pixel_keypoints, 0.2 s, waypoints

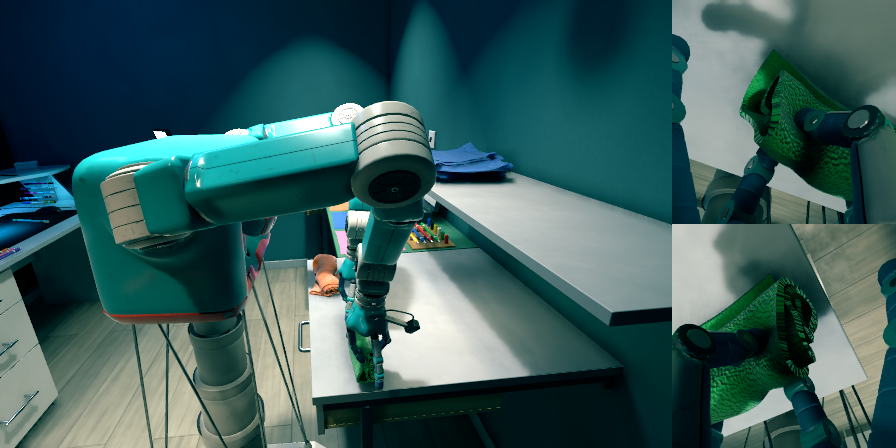R 56 273 720, -8 94 32, -94 4 -34, 9, tips 0 -22 121, 75 0 122, 0 1 124, -75 0 122. L 45 204 918, -8 94 32, 98 14 -17, 11, tips 0 18 122, 75 0 122, 0 -7 122, -76 0 122. Base. Camera 1298, -3 -94 -33

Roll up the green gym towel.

R540624501536698499527700503t500526484i500500500m500462461r499500500 L526554503525617504517615501t500472481i500500500m500534468r500500499 B500500500
